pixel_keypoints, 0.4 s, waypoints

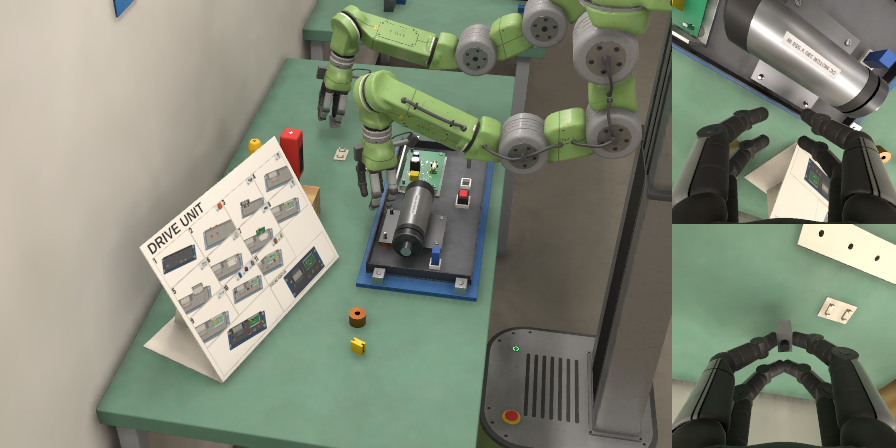R -20 -274 2297, -21 79 57, 12 60 -79, 9, tips 18 -11 145, 18 14 145, -18 4 145, -18 -5 145. L 87 -60 1933, 2 79 61, 31 58 -76, 35, tips 18 26 147, 18 -25 147, -18 -25 147, -18 25 146. Base. Camera 1246, -2 -79 -61

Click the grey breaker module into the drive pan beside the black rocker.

R550280460539345456543350460t500531479i500455467m500457463r500543464 L540387500544467501536447499t500500500i500500500m500500500r500500500 B500500500
